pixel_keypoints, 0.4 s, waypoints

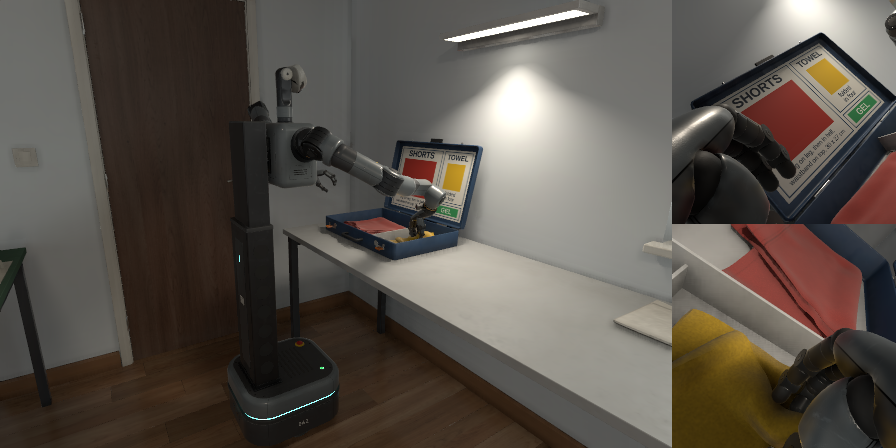R 375 54 1793, 2 98 18, -40 -16 90, 37, tips 17 21 123, 26 74 125, 6 74 125, -15 71 121. L -33 -203 2113, 64 76 11, -76 60 25, 40, tips 16 -18 124, 26 -75 125, 6 -75 125, -15 -76 121. Base. Camera 561, 0 -97 -26

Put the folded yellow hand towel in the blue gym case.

R579478502582517506576514499t500502500i500494500m500495500r500495500 L479417500489448500497437500t500499500i500501500m500500500r500501500 B500500500
